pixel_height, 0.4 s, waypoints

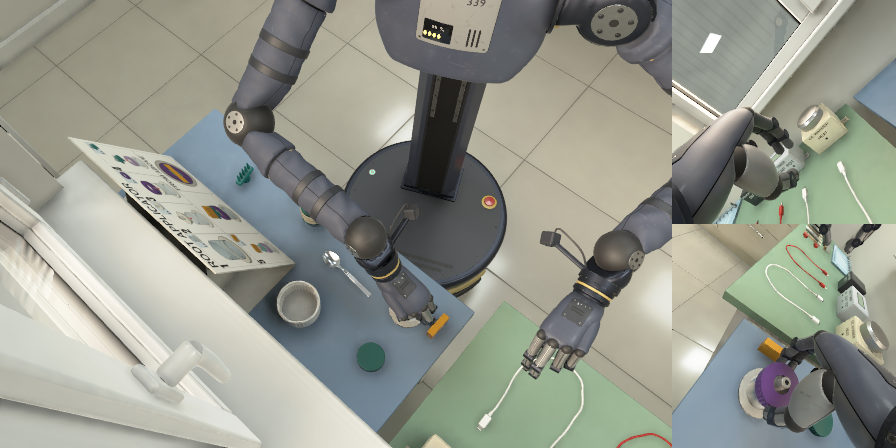R 92 1083 316, 0 100 0, 73 0 -69, 52, tips 15 10 124, 25 76 125, 7 77 125, -10 41 57, -22 41 52. L 290 971 180, -21 84 -49, 63 50 59, 26, tips 14 -26 124, 23 -67 125, 6 -67 125, -10 -40 66, -21 -39 60. Base. Camera 1144, -5 91 41, 100 5 0

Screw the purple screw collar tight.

R407304056500588501485t502531495i498485497m499485496r500500500l500501499 L537361173500500500501t500500500i500500500r500500499l500500500 B500500500
